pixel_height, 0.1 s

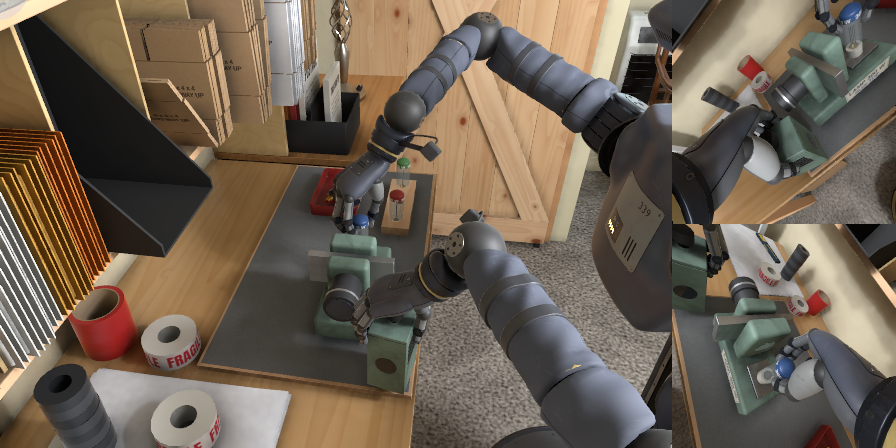R 19 606 807, 0 100 0, -87 0 -50, 24, tips 16 28 124, 24 66 125, 7 67 125, -10 40 61, -21 39 56. L 61 625 564, 0 100 0, 93 0 -37, 53, tips 15 -13 124, 21 -81 125, 5 -82 125, -12 -82 122, -28 -81 109. Base. Camera 751, -3 60 80, 100 4 0

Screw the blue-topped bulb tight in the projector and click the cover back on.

R360225144501542500485t503529489i498485495m499486495r500500497l501500499 L393329127500500500485t504445476i499532492m500518495r500508500l501503500 B500500500
